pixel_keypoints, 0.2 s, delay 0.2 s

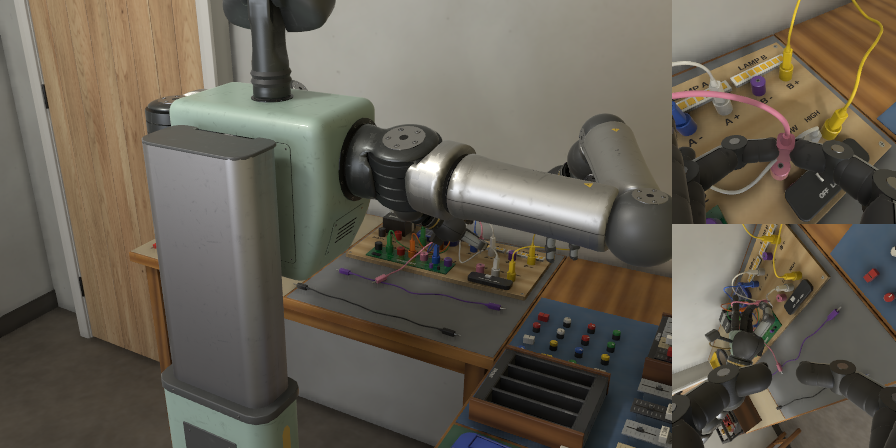R 419 -25 1437, -7 37 93, 21 91 -35, 16, tips 0 -18 129, 23 103 129, 0 16 131, -23 98 133. L 357 45 1759, 81 38 45, 31 37 -87, 6, tips 0 13 129, 23 -87 141, 0 -10 131, -23 -78 145. Base. Camera 849, -3 -91 -40

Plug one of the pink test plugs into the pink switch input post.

R727442500703470499708489501t500499500i500499500m500500500r500504496 L612501503650531505646525502t500485490i500499499m500523483r500500500
